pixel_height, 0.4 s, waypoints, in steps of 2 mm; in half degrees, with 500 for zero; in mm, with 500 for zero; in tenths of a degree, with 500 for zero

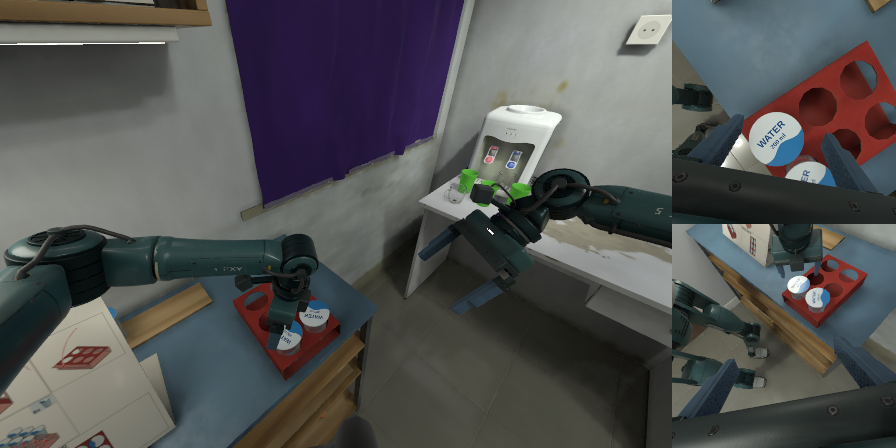R 181 334 302, -69 72 -11, -15 0 99, 110. L -126 501 325, -29 96 2, 6 0 100, 90. Base. Camera 1386, 0 59 81, 100 0 0

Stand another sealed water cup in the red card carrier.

R440276526500500500500 L218305448499494498500 B500500500
